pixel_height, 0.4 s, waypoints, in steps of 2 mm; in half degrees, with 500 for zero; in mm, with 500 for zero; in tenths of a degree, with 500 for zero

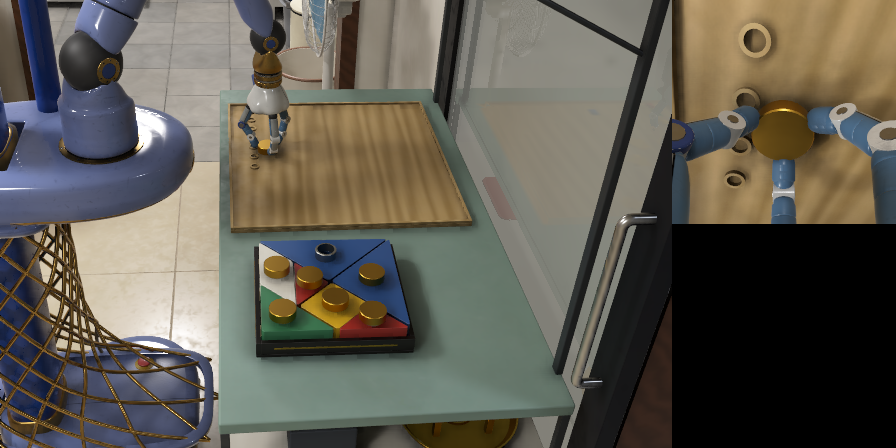R -107 929 1611, 0 100 0, 98 0 -18, 38, tips 0 -28 146, 23 14 145, -23 13 145. Base. Camera 1796, 3 58 82, 100 -5 0

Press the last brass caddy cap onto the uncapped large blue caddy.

R271139449500500500485t500524489i472483482m528484483
